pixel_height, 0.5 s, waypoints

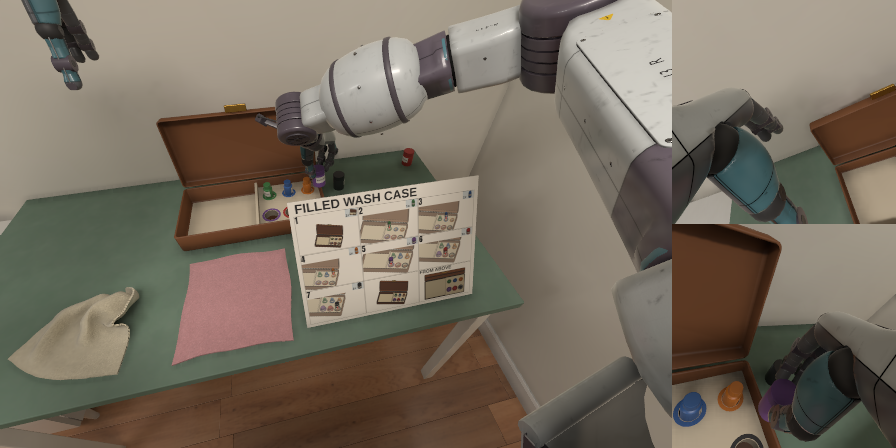R -54 502 673, -6 100 8, 52 -3 85, 29, tips 21 32 153, 30 83 155, 5 81 154. L -447 177 536, 0 100 0, 39 0 -92, 119, tips 22 14 152, 30 -130 154, 6 -130 154. Base. Head -23 48. Camera 654, 0 74 67, 100 0 0

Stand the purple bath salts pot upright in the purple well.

R270186139498475499485t502519495i499486496m500495498 L078063476 B500500500
